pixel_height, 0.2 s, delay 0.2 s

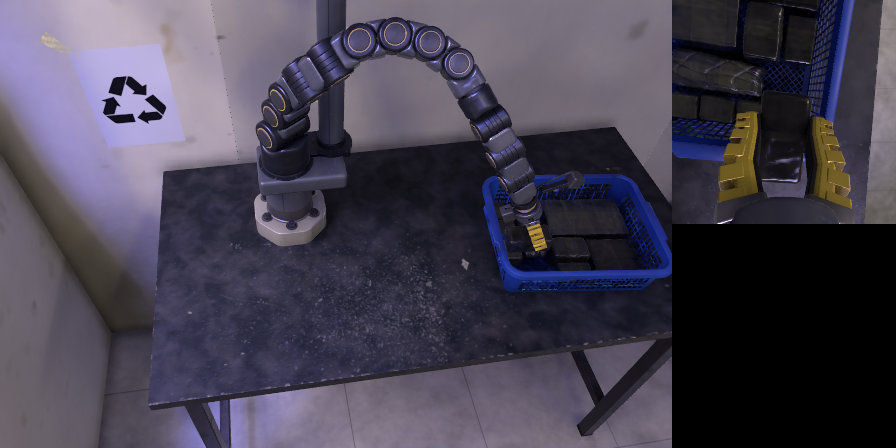R 392 844 684, 44 90 2, 6 -1 -100, 38. Camera 993, 0 77 64, 100 -1 0

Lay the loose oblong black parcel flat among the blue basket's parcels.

R537233138500498500491
